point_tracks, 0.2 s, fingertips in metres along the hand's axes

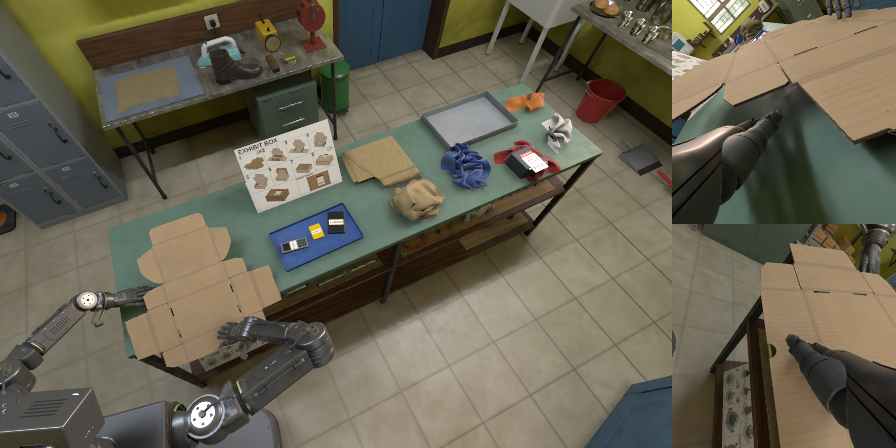R -355 438 1352, 12 55 83, -96 -16 25, 25, tips 47 87 62, 22 120 81, 3 130 85, -15 123 81, -34 103 72. L -770 322 1417, 7 51 86, -85 48 -21, 24, tips 47 -87 62, 23 -121 81, 3 -128 86, -15 -121 82, -33 -102 74. Base. Camera 2177, -1 -53 -85
0: (227.9, 330.8, 1.253)
1: (245.1, 342.0, 1.347)
2: (234.3, 339.1, 1.358)
3 thumb: (0.047, 0.087, 0.062)
4 index: (0.022, 0.120, 0.081)
5 middle: (0.003, 0.130, 0.085)
6 ring: (-0.015, 0.123, 0.081)
7 little: (-0.034, 0.103, 0.072)
10: (120.2, 295.1, 1.314)
11: (132.4, 308.5, 1.413)
12: (143.4, 302.5, 1.422)
13 thumb: (0.047, -0.087, 0.062)
14 index: (0.023, -0.121, 0.081)
15 middle: (0.003, -0.128, 0.086)
16 ring: (-0.015, -0.121, 0.082)
17 little: (-0.033, -0.102, 0.074)
base: (0.000, 0.000, 0.000)

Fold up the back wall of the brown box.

0: (227.9, 330.5, 1.254)
1: (245.2, 341.9, 1.348)
2: (234.6, 339.1, 1.359)
4 index: (0.022, 0.120, 0.082)
5 middle: (0.003, 0.128, 0.086)
6 ring: (-0.015, 0.124, 0.081)
7 little: (-0.033, 0.103, 0.072)
10: (130.4, 293.0, 1.346)
11: (148.7, 302.7, 1.452)
12: (158.1, 297.2, 1.451)
14 index: (0.022, -0.120, 0.082)
17 little: (-0.033, -0.103, 0.071)
